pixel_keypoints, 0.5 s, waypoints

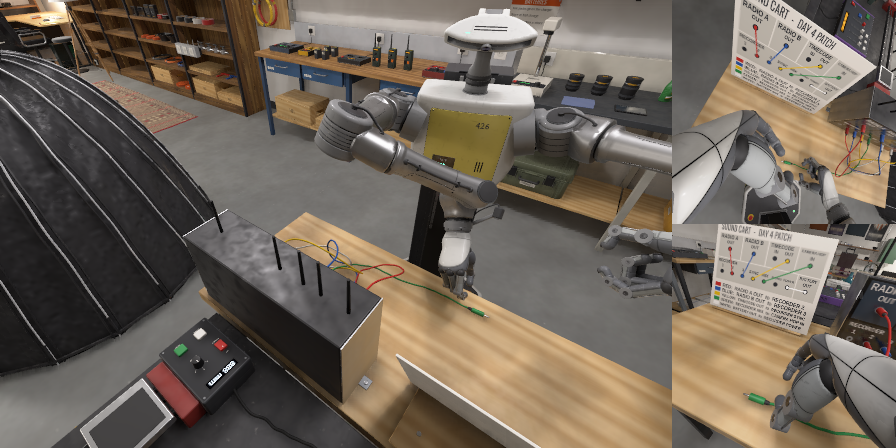R 324 164 802, 36 84 40, -59 54 -61, 13, tips 16 30 122, 18 72 123, 7 47 80, -11 44 71. L 433 54 527, -52 -6 85, 11 -99 0, 13, tips 16 -30 122, 18 -72 124, 6 -46 80, -11 -43 71. Base. Camera 1576, -3 -77 -64

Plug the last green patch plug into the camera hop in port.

R627574533638620534633637528t500500500i500500500m500500499r500500500 L866568500764535500762561500t500500500i500500500m500500500r500500500
